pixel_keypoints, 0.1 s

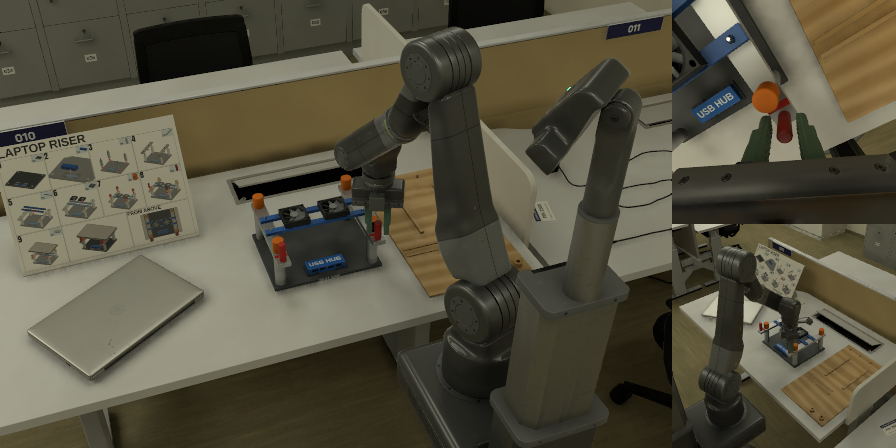R 93 8 1765, 2 80 61, 99 6 -11, 27. Base. Camera 1213, -2 -79 -61

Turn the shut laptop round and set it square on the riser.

R541431495530496495551498495 B500500500
